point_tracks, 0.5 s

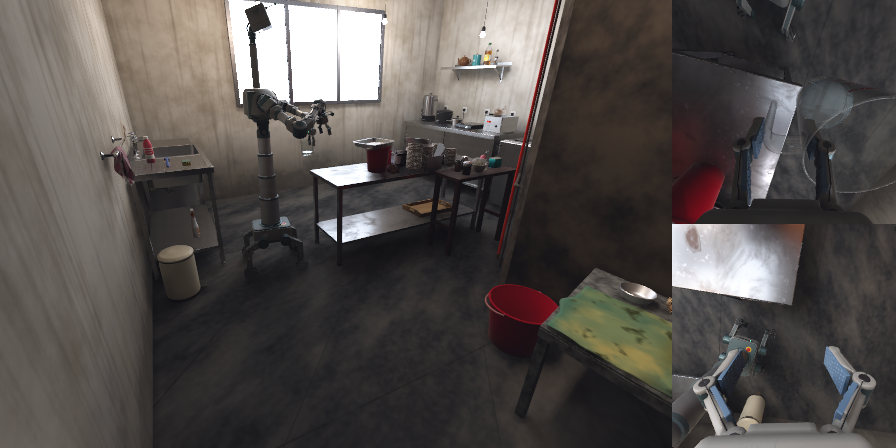R -76 -666 2423, 21 82 53, 62 31 -72, 96. L -218 -715 2929, 2 92 40, -63 -30 71, 48. Base. Camera 1537, 0 -91 -40
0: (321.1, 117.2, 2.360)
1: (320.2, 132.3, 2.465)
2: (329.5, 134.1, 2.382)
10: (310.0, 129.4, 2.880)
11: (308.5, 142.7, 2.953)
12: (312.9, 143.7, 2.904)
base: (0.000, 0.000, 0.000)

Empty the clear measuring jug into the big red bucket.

0: (321.0, 117.1, 2.359)
1: (320.2, 132.3, 2.465)
2: (329.5, 134.1, 2.381)
10: (310.2, 129.3, 2.876)
11: (308.8, 142.6, 2.947)
12: (312.6, 143.5, 2.906)
